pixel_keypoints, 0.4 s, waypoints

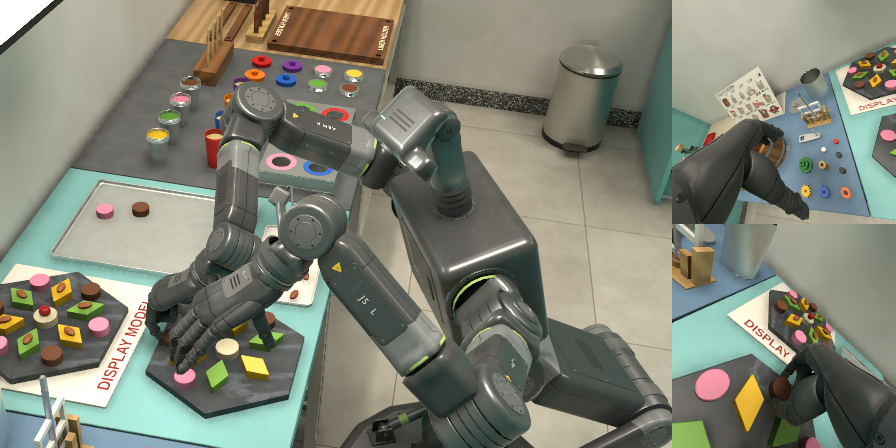R -282 192 1561, -7 80 60, -99 -11 3, 18, tips 15 23 124, 15 69 125, 6 44 68, -10 41 61, -22 40 55. L -145 159 1178, -7 80 60, 96 -10 25, 96, tips 15 12 123, 21 -106 124, 4 -106 125, -13 -107 122, -28 -104 102. Base. Camera 1139, 7 -80 -60

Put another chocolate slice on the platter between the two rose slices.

R334586501343666501330664501t500502500i501498500m500500500r500500500l500500500 L389576500432672500344690500 B500500500
